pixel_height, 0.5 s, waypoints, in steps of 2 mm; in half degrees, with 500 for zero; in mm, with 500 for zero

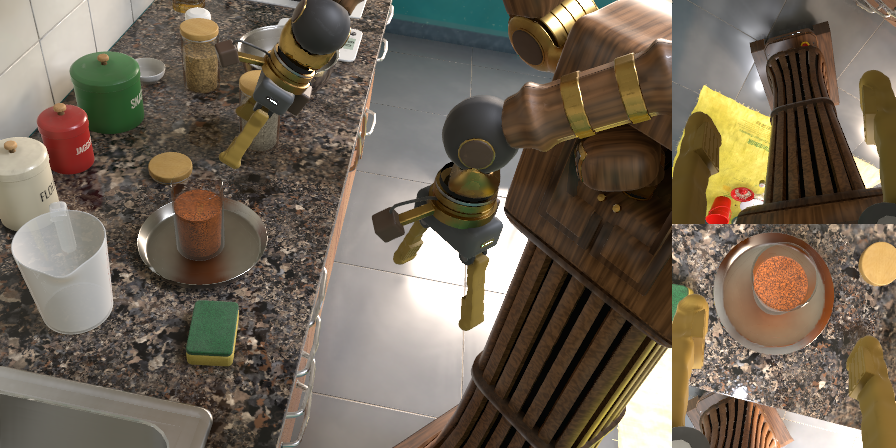R -87 549 766, -49 87 4, 9 0 100, 100. L 169 544 496, 0 100 0, -58 0 82, 100. Camera 1699, 6 68 73, 100 -9 0

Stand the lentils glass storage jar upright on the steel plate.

done
